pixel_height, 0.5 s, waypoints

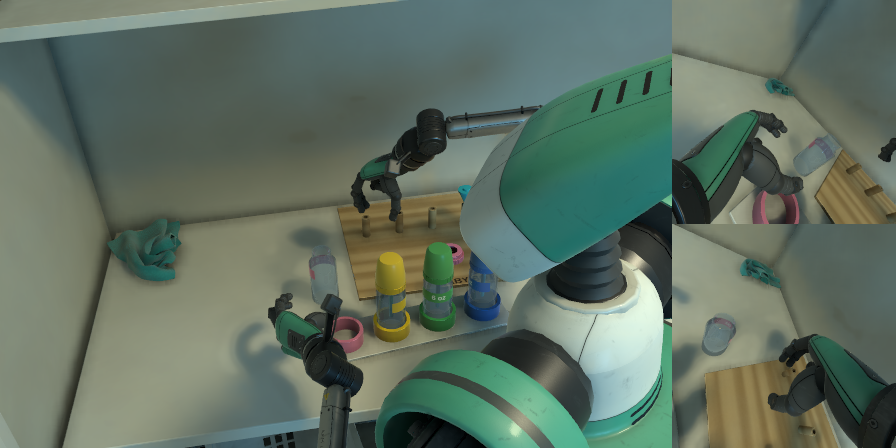R 36 730 1081, 0 100 3, -82 -2 57, 51, tips 15 13 124, 23 80 125, 6 80 125, -10 40 66, -21 39 60. L -96 798 885, 26 33 91, 96 0 -27, 74, tips 15 -2 124, 24 -91 125, 7 -92 125, -10 -40 66, -22 -39 60. Base. Camera 883, -4 57 82, 100 6 0

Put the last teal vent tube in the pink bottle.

R426188148499500499500t500500500i500500500m500499500r500500500l500500499 L306296071499499500501t500500500i500500500m500501500r500500500l500500500 B500500500
